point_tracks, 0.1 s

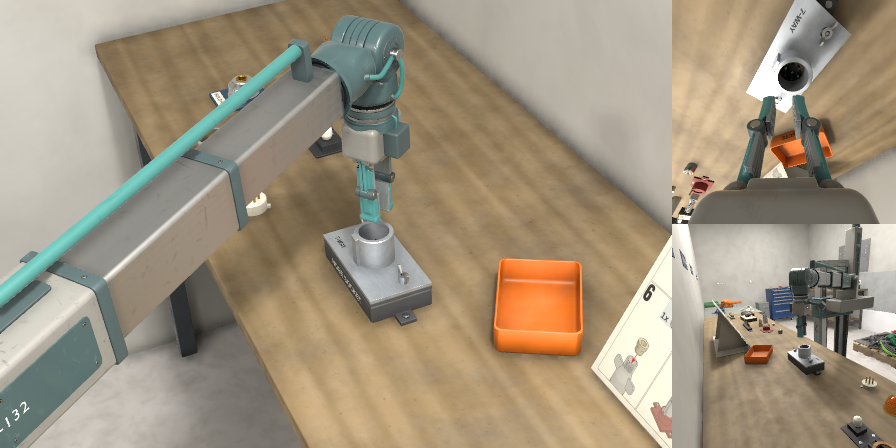R 53 -25 1475, 7 82 57, 54 -52 67, 20. Base. Camera 971, -7 -82 -57
0: (370.5, 124.7, 1.406)
1: (367.8, 211.3, 1.462)
2: (383.2, 196.1, 1.488)
base: (0.000, 0.000, 0.000)

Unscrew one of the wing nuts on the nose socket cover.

0: (361.6, 110.8, 1.467)
1: (353.9, 191.6, 1.529)
2: (379.4, 183.0, 1.542)
